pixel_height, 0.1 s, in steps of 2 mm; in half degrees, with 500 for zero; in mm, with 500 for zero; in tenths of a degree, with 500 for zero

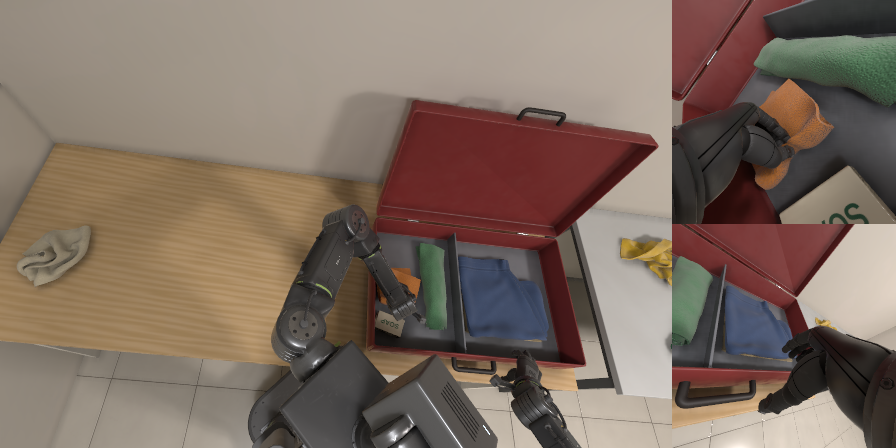R 595 977 81, 7 99 8, 63 -11 77, 71, tips 13 -2 105, 18 81 105, 3 81 105, -11 81 102, -23 82 89. L 340 1148 302, -5 99 -12, -37 -13 -92, 1, tips 12 -35 103, 16 -49 106, 4 -49 106, -10 -42 101, -23 -44 91. Base. Camera 1965, 11 89 45, 99 -12 0

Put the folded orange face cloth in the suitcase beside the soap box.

R508366494500500500499t500500500i500500499m500501500r500499500l500500500 L394300407499500500499t505471484i500520491m500509496r500501499 B500500500
